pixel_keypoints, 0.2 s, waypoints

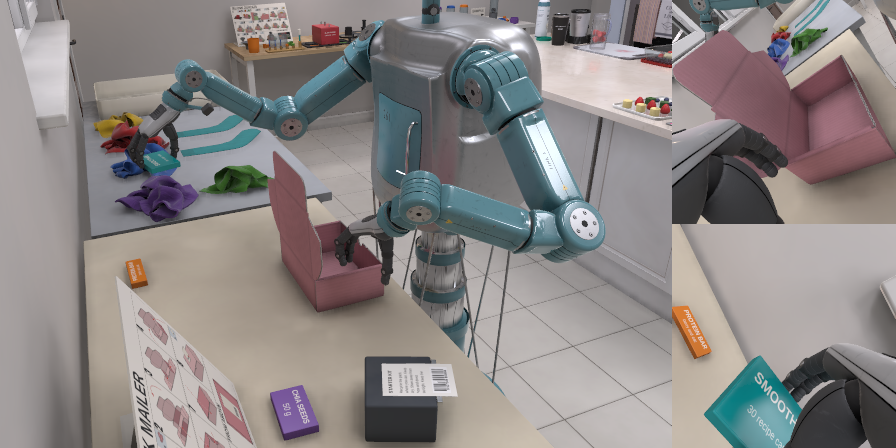R -446 -165 1497, -11 79 60, -79 29 -54, 70, tips 16 5 124, 21 91 126, 4 91 126. L 57 83 1142, -6 87 49, 74 37 -56, 78, tips 15 -1 125, 21 -94 125, 4 -94 126. Base. Camera 718, -3 -90 -44

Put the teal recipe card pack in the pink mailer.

R317299482333361481305373482t501513500i500491500m500495500 L529489463544588470499559460t500500500i500500500m500501500 B500500500
